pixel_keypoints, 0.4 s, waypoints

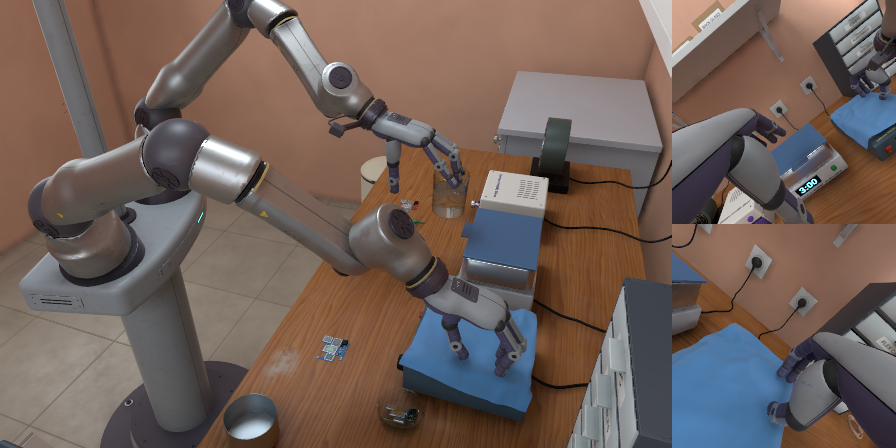R 222 197 799, 18 87 47, 93 1 -37, 39, tips 17 24 136, 25 79 138, 5 80 138, -14 80 134. L 169 -78 1011, 34 86 38, -83 9 55, 106, tips 16 12 136, 28 -115 137, 6 -115 138, -18 -116 134. Camera 1455, -3 -84 -55

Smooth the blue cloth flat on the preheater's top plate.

R639593498618685502669693494t499485501i501506500m500506500r499506500 L568352500t500500501i500500500m500500500r500500500
